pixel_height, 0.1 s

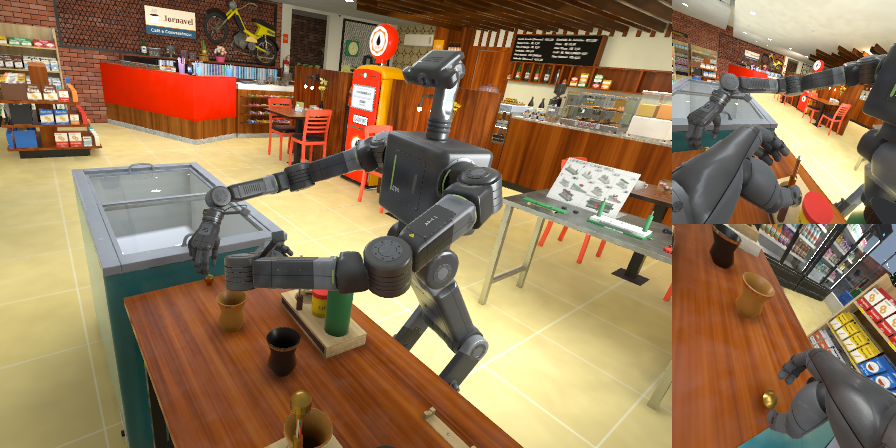R -342 635 1083, 0 100 0, -17 0 -98, 46, tips 15 16 124, 23 77 126, 6 77 125, -10 40 66, -22 39 59. L -68 493 901, 65 55 52, 46 25 -85, 44, tips 15 -18 125, 21 -77 125, 4 -77 125, -13 -77 122, -28 -79 109. Base. Camera 703, 4 38 92, 100 -10 0

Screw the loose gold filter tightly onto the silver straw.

R208265068500500500499t499500500i500500500r500501500l500500500 L290274172501484478499t500500500i500501500m500500500r500500500l500500500 B500500500
